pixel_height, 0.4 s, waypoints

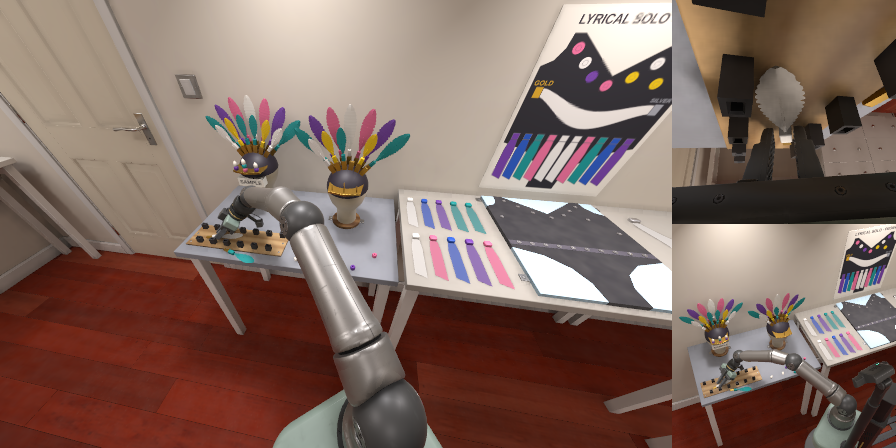R -452 586 640, -71 70 -10, 14 0 -99, 19. Base. Head -27 40. Camera 612, 0 64 77, 100 0 0

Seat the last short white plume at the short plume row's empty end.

R218233026500500500481 B500500500
